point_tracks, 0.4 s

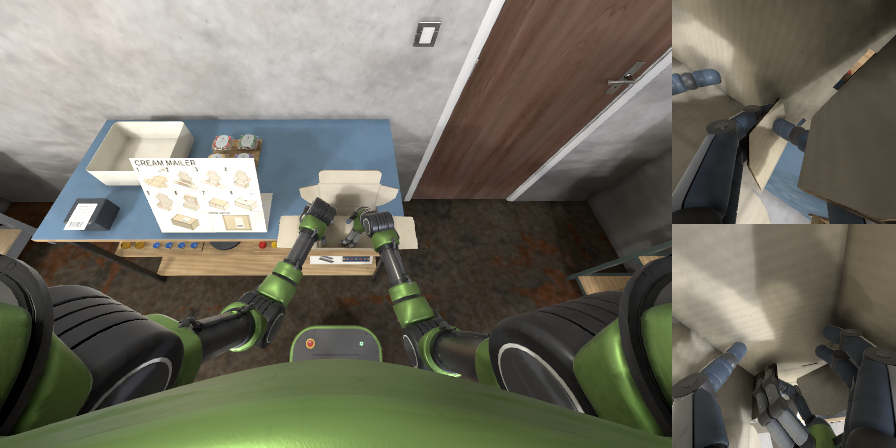R 45 32 967, -43 40 81, -17 84 -51, 80, tips 0 -51 146, 12 50 147, -12 42 147. L -49 -4 992, 26 0 96, -87 43 24, 0, tips 0 -3 137, 12 -15 148, -12 -12 148. Base. Head 0 62. Camera 1696, 0 -47 -88
0: (362.4, 218.3, 0.871)
1: (348.2, 220.5, 0.993)
2: (344.5, 242.5, 0.942)
3: (0.000, -0.051, 0.146)
4: (0.012, 0.050, 0.147)
5: (-0.012, 0.042, 0.147)
10: (312.4, 221.8, 0.876)
11: (320.7, 223.0, 0.994)
12: (325.0, 220.9, 0.989)
13: (0.000, -0.003, 0.137)
14: (0.012, -0.015, 0.148)
15: (-0.012, -0.012, 0.148)
base: (0.000, 0.000, 0.000)
head: (0.001, 1.081)

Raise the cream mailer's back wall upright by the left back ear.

0: (369.2, 206.5, 0.788)
1: (353.4, 206.1, 0.909)
2: (346.5, 227.5, 0.872)
3: (0.000, -0.045, 0.146)
4: (0.012, 0.043, 0.147)
10: (312.8, 223.5, 0.889)
11: (320.9, 225.1, 1.007)
12: (325.1, 223.0, 1.003)
13: (0.000, -0.012, 0.134)
14: (0.012, 0.010, 0.137)
15: (-0.012, 0.012, 0.137)
